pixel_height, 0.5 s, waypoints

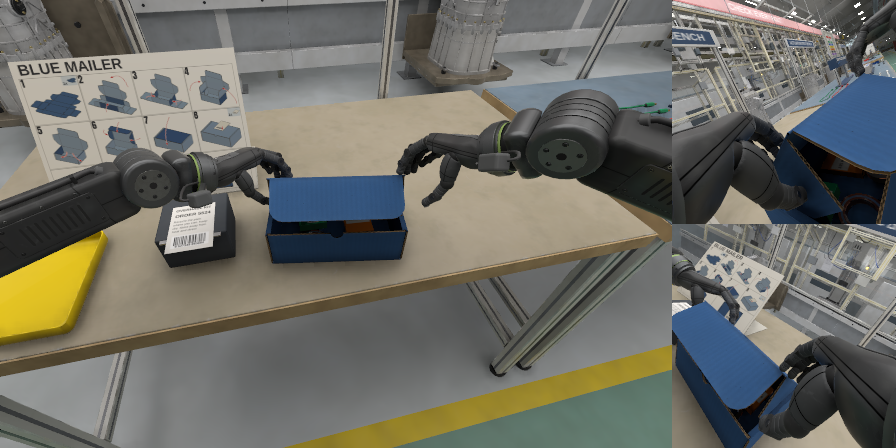R 122 298 386, -40 91 7, -42 -24 88, 53, tips 12 7 104, 18 72 105, 3 72 105, -11 72 102, -23 74 92. L -102 345 439, 57 81 17, -46 49 -74, 42, tips 11 -11 104, 17 -67 106, 3 -66 105, -11 -61 102, -24 -62 92. Base. Head 0 45. Camera 472, 0 71 71, 100 0 0

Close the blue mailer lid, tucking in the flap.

R348184177496506496502t500499500i500500500m500501500r500502500l500501500 L277186126500500500499t501500500i500501500m500501500r500500500l500500500 B500500500
